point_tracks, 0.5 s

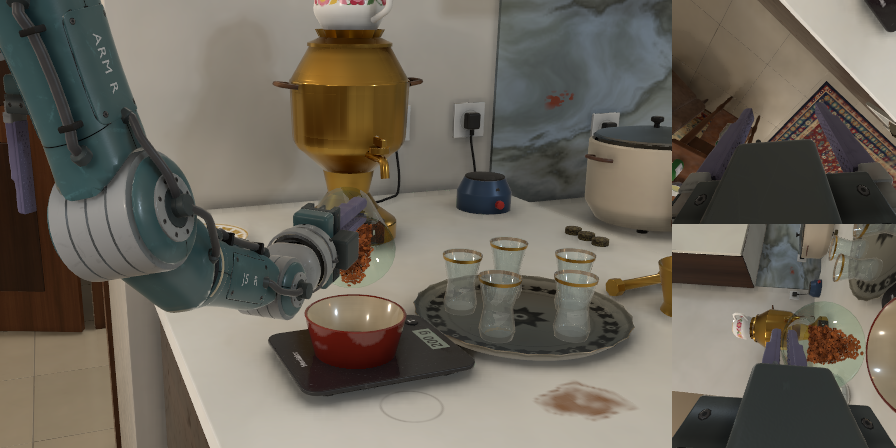R 25 -14 914, 38 -32 87, -1 94 35, 8. L -295 -19 809, -1 96 27, 91 12 -40, 80. Camera 419, 1 -96 -27
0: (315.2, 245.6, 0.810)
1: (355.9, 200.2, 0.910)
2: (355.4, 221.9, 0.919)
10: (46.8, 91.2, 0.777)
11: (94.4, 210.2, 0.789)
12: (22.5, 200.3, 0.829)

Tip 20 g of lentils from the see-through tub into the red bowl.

0: (316.2, 251.1, 0.796)
1: (357.4, 205.9, 0.895)
2: (357.1, 221.9, 0.903)
10: (46.9, 91.2, 0.777)
11: (94.5, 210.2, 0.789)
12: (22.6, 200.2, 0.829)
